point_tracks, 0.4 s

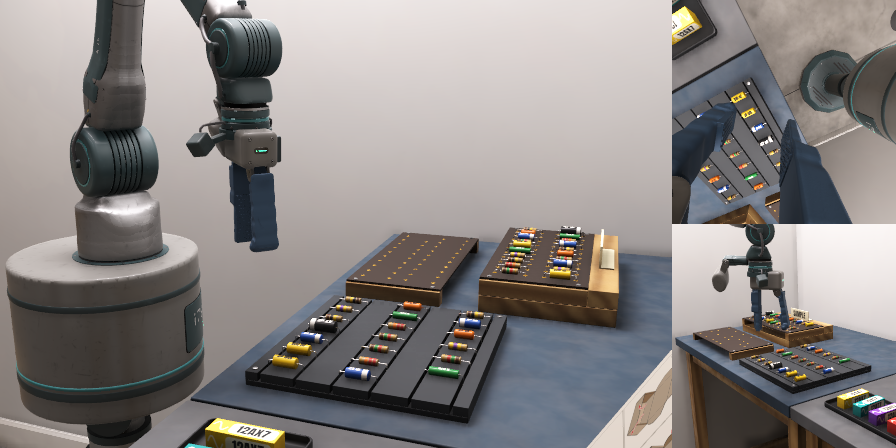R -122 13 972, -1 96 27, -44 -25 87, 58. Camera 394, -1 -97 -23
0: (245.0, 146.2, 0.940)
1: (256.2, 240.2, 0.938)
2: (237.7, 225.7, 1.006)

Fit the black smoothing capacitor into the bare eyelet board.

0: (299.6, 166.3, 0.988)
1: (315.7, 254.1, 1.001)
2: (273.4, 241.0, 1.043)
